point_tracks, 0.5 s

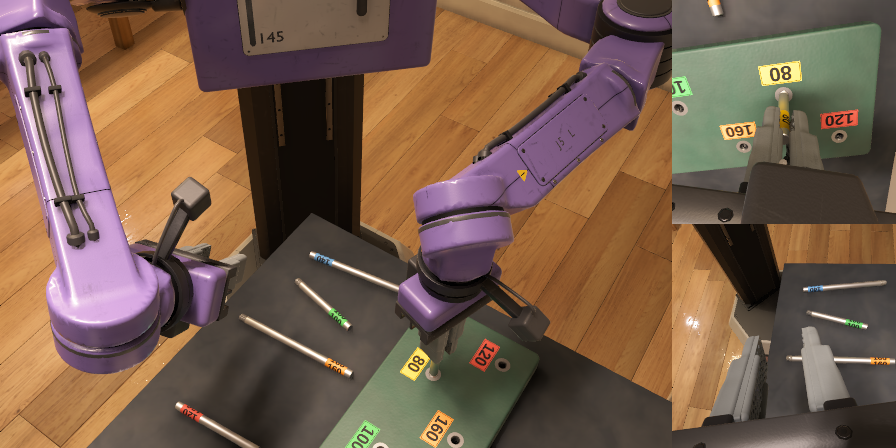R -121 41 759, 25 -12 96, 94 26 -22, 30. L 111 129 804, 0 64 76, 80 -46 38, 9. Camera 778, -1 -65 -76
0: (160.8, 286.1, 0.644)
1: (195.2, 256.4, 0.764)
2: (239.2, 269.6, 0.753)
10: (450.2, 276.9, 0.712)
11: (447.4, 335.4, 0.809)
12: (427.6, 349.1, 0.798)

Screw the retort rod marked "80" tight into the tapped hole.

0: (161.0, 286.8, 0.643)
1: (195.4, 256.9, 0.764)
2: (239.4, 270.2, 0.753)
10: (450.0, 277.7, 0.712)
11: (445.7, 348.0, 0.799)
12: (430.1, 338.1, 0.807)
